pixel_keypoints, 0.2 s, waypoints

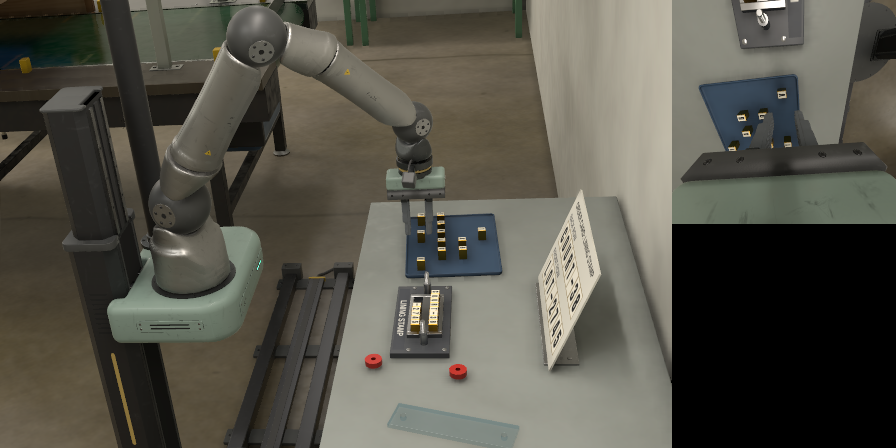R 163 7 1884, 9 89 46, -99 4 13, 30. Base. Camera 977, -9 -88 -46

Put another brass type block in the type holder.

R579408527593488526569489526 B500500500
